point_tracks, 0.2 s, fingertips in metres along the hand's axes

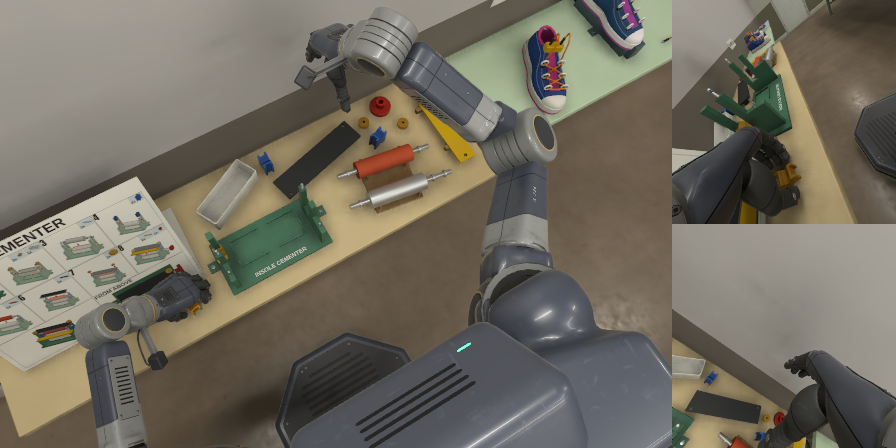R -12 -251 833, -2 32 95, -49 -83 27, 96, tips 15 -12 123, 21 106 124, 4 106 125, -13 107 122, -28 104 102. L -309 179 1037, -2 31 95, -74 63 -22, 38, tips 15 -20 124, 21 -73 126, 4 -73 125, -13 -74 122, -28 -76 109. Base. Camera 1908, 2 -32 -95
0: (328.6, 30.6, 0.719)
1: (344.5, 104.3, 0.817)
2: (311.9, 54.3, 0.848)
3 thumb: (0.015, -0.012, 0.123)
4 index: (0.021, 0.106, 0.124)
5 middle: (0.004, 0.106, 0.125)
6 ring: (-0.013, 0.107, 0.122)
7 little: (-0.028, 0.104, 0.102)
10: (176.0, 296.0, 0.923)
11: (181.5, 314.5, 1.031)
12: (203.1, 296.5, 1.044)
13 thumb: (0.015, -0.020, 0.124)
14 index: (0.021, -0.073, 0.126)
15 middle: (0.004, -0.073, 0.125)
16 ring: (-0.013, -0.074, 0.122)
17 little: (-0.028, -0.076, 0.109)
base: (0.000, 0.000, 0.000)

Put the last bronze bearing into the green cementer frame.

0: (328.6, 30.7, 0.719)
1: (344.4, 104.3, 0.817)
2: (311.8, 54.3, 0.848)
10: (175.9, 296.3, 0.925)
11: (181.4, 314.8, 1.032)
12: (203.0, 296.7, 1.045)
14 index: (0.021, -0.074, 0.126)
17 little: (-0.028, -0.075, 0.109)
